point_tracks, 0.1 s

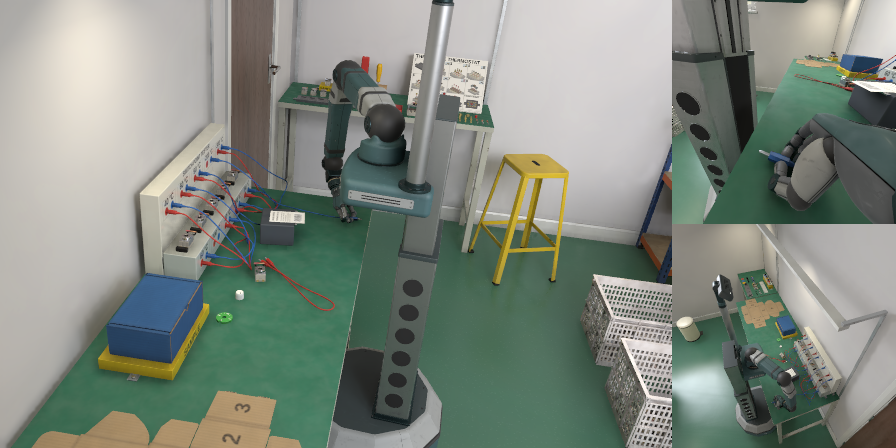R 61 -8 2219, 48 85 22, -33 42 -85, 0, tips 19 35 105, 19 56 106, 7 44 71. Base. Camera 1824, 8 -88 -47
0: (335.9, 192.3, 2.192)
1: (352.9, 219.7, 2.227)
2: (351.2, 222.1, 2.210)
3: (0.019, 0.035, 0.105)
4: (0.019, 0.056, 0.106)
5: (0.007, 0.044, 0.071)
base: (0.000, 0.000, 0.000)

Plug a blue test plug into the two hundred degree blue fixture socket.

0: (335.9, 190.8, 2.189)
1: (353.1, 218.2, 2.224)
2: (351.3, 220.5, 2.207)
3: (0.019, 0.041, 0.103)
4: (0.020, 0.050, 0.104)
5: (0.007, 0.043, 0.068)
base: (0.000, 0.000, 0.001)
